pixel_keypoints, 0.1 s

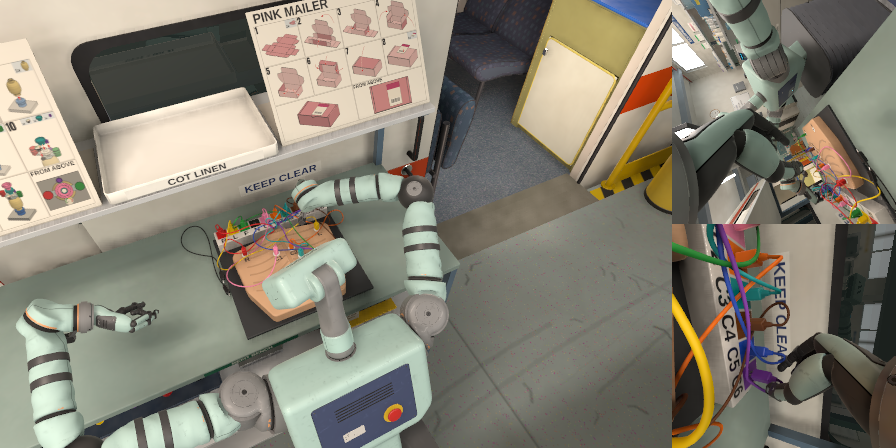R -68 -98 1397, 45 15 88, -66 -61 44, 11, tips 13 23 104, 13 56 105, 6 36 62. L -436 198 1018, 42 -25 87, -88 -35 32, 16, tips 13 -19 104, 13 -60 106, 5 -36 62. Base. Camera 1096, -2 -65 -76

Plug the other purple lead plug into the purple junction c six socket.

R458440500480456502476450499t500505500i500495500m500500500 L267661500307622499317629501t500500500i500500500m500500500 B500500500
